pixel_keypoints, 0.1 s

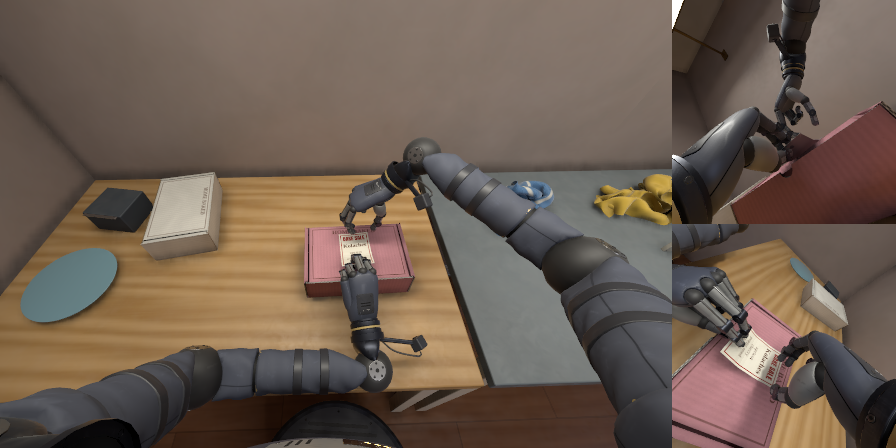R 67 7 670, 0 64 77, -100 5 -5, 37, tips 15 21 124, 24 73 125, 6 73 125, -10 40 66, -21 39 60. L 51 91 627, -17 -44 88, 0 89 45, 0, tips 14 -41 124, 23 -52 126, 5 -51 124, -10 -43 56, -22 -42 51. Base. Head 3 50. Camera 641, 0 -64 -77

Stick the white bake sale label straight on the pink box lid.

R521459520528509517508510518t500500500r500500500l501499499 L535609500521564502521549497t500488496i499507497m500509495r500501500l500500500 B500500500
